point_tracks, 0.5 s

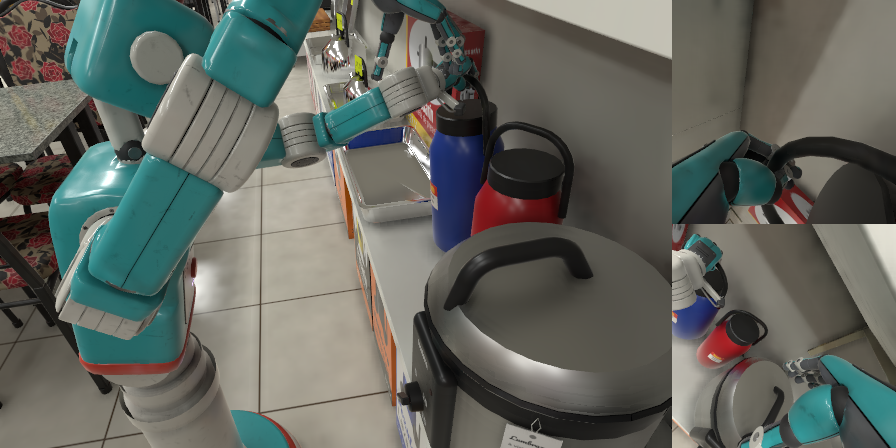R 80 -160 452, 8 81 58, 99 -14 6, 63, tips 10 -8 81, 14 69 82, 3 70 83, -8 70 80, -19 69 68. L 233 -236 747, 65 19 74, -43 89 15, 0, tips 9 -36 77, 14 -27 79, 3 -25 76, -7 -29 37, -14 -28 33. Camera 599, -8 -81 -58
0: (416.5, -73.5, 0.383)
1: (373.4, 72.1, 0.450)
2: (453.0, 62.3, 0.455)
3: (0.010, -0.008, 0.081)
4: (0.014, 0.069, 0.082)
5: (0.003, 0.070, 0.083)
6: (-0.008, 0.070, 0.080)
7: (-0.019, 0.069, 0.068)
10: (438.7, 49.9, 0.659)
11: (469.7, 89.1, 0.749)
12: (475.3, 78.0, 0.746)
13: (0.009, -0.036, 0.077)
14: (0.014, -0.027, 0.079)
15: (0.003, -0.025, 0.076)
16: (-0.007, -0.029, 0.037)
17: (-0.014, -0.028, 0.033)

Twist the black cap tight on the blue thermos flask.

0: (415.9, -73.5, 0.383)
1: (373.1, 72.0, 0.450)
2: (452.6, 62.1, 0.455)
10: (397.8, 52.7, 0.647)
11: (430.2, 91.5, 0.742)
12: (435.0, 80.2, 0.740)
13: (0.017, -0.062, 0.052)
14: (0.009, -0.010, 0.064)
15: (0.002, -0.016, 0.068)
